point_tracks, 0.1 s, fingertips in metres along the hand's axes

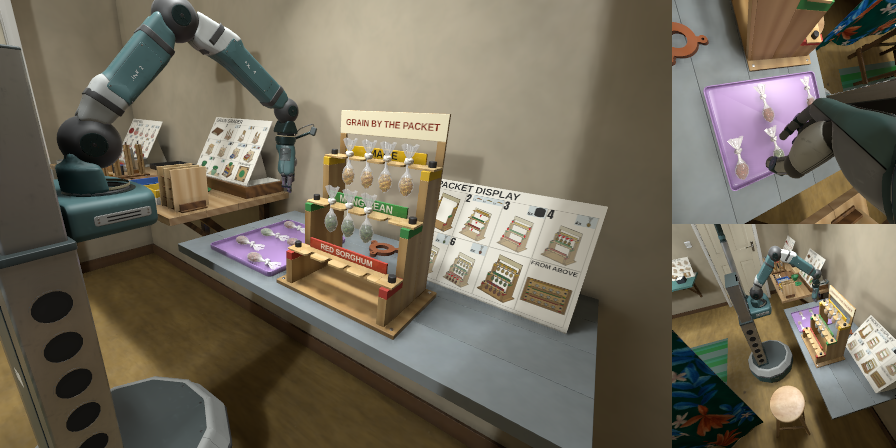R -153 -136 1108, -2 58 81, -10 81 -58, 20, tips 15 23 124, 15 71 125, 6 44 74. Base. Camera 446, 4 -94 -33
0: (286.2, 156.5, 1.010)
1: (291.0, 178.7, 1.119)
2: (288.9, 187.3, 1.096)
3 thumb: (0.015, 0.023, 0.124)
4 index: (0.015, 0.071, 0.125)
5 middle: (0.006, 0.044, 0.074)
base: (0.000, 0.000, 0.000)

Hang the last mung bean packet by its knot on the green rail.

0: (285.5, 165.9, 1.040)
1: (288.5, 192.0, 1.136)
2: (283.9, 198.6, 1.108)
3 thumb: (0.015, 0.022, 0.124)
4 index: (0.015, 0.072, 0.125)
5 middle: (0.006, 0.043, 0.073)
